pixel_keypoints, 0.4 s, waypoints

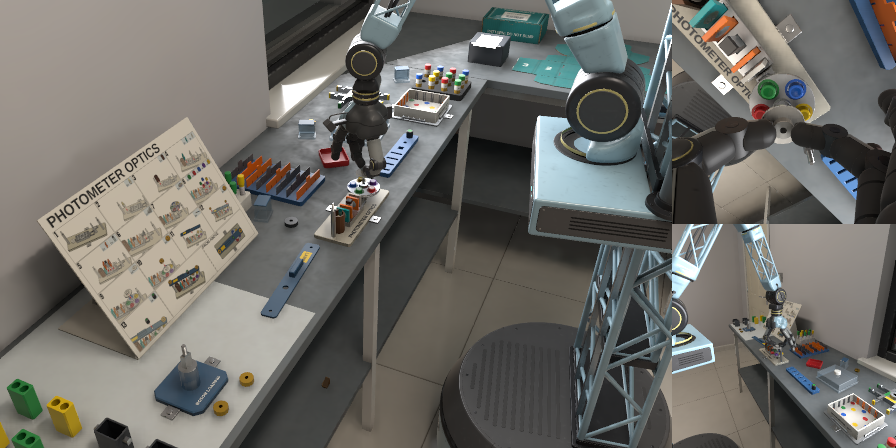R 66 -129 1566, 1 81 58, -42 -53 74, 12, tips 0 -19 158, 30 95 176, 0 16 160, -30 95 176. Base. Camera 888, -1 -82 -58

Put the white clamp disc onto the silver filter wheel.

R527350495527420501524414495t500506497i500500500m500490495r500500500 B500500500
